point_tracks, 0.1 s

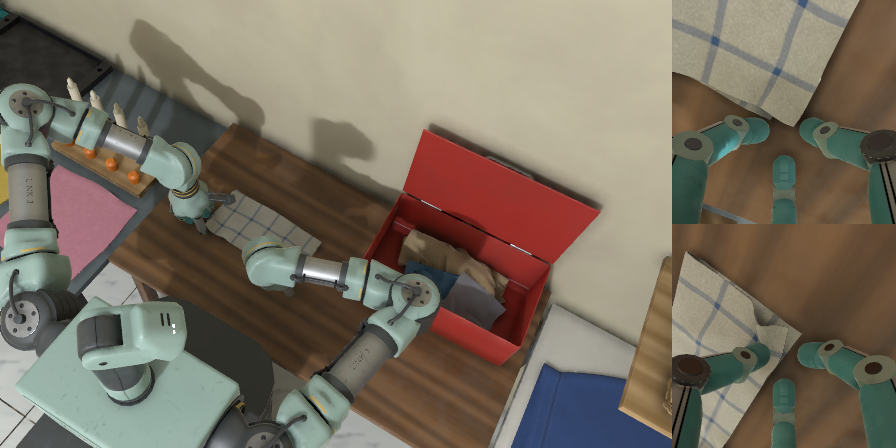R -122 112 1327, 3 18 98, -55 82 -14, 25, tips 0 -21 146, 18 10 147, -18 10 146. L -321 -9 1385, -2 45 89, 40 82 -41, 27, tips 0 22 146, 19 -11 147, -18 -10 146. Base. Camera 1232, 10 -51 -85
0: (273.7, 267.0, 1.209)
1: (286.7, 264.5, 1.330)
2: (275.3, 281.3, 1.324)
3: (0.000, -0.021, 0.146)
4: (0.018, 0.010, 0.147)
5: (-0.018, 0.010, 0.146)
10: (187.7, 193.5, 1.278)
11: (201.3, 227.3, 1.375)
12: (195.2, 210.9, 1.395)
13: (0.000, 0.022, 0.146)
14: (0.019, -0.011, 0.147)
15: (-0.018, -0.010, 0.146)
base: (0.000, 0.000, 0.000)

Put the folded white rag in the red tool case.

0: (273.1, 261.7, 1.199)
1: (285.2, 262.0, 1.320)
2: (273.6, 278.7, 1.311)
3: (0.000, -0.020, 0.147)
5: (-0.017, 0.010, 0.147)
10: (180.9, 191.3, 1.267)
11: (195.0, 225.5, 1.364)
12: (188.9, 209.0, 1.384)
13: (0.000, 0.022, 0.147)
14: (0.019, -0.011, 0.146)
15: (-0.019, -0.011, 0.146)
